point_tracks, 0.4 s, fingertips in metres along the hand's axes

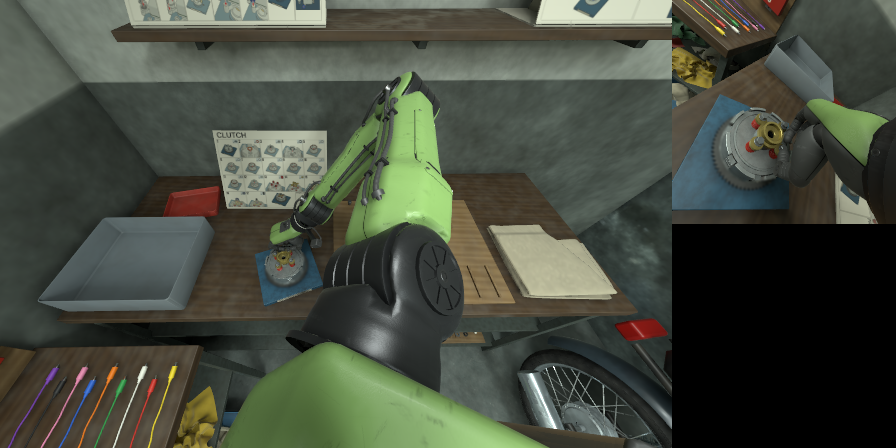R -151 80 710, 0 53 85, -100 3 -2, 5, tips 17 33 106, 18 62 108, 7 43 74, -10 40 66. Base. Head -66 52. Camera 703, 0 -61 -79
0: (279.2, 228.9, 0.608)
1: (291.2, 248.1, 0.710)
2: (283.4, 248.4, 0.709)
3 thumb: (0.017, 0.033, 0.106)
4 index: (0.018, 0.062, 0.108)
5 middle: (0.007, 0.043, 0.074)
6 ring: (-0.010, 0.040, 0.066)
base: (0.000, 0.000, 0.000)
head: (-1.153, 0.909)

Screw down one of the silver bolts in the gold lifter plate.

0: (279.2, 228.7, 0.608)
1: (290.4, 248.1, 0.710)
2: (284.1, 248.3, 0.710)
3 thumb: (0.017, 0.037, 0.107)
4 index: (0.019, 0.054, 0.108)
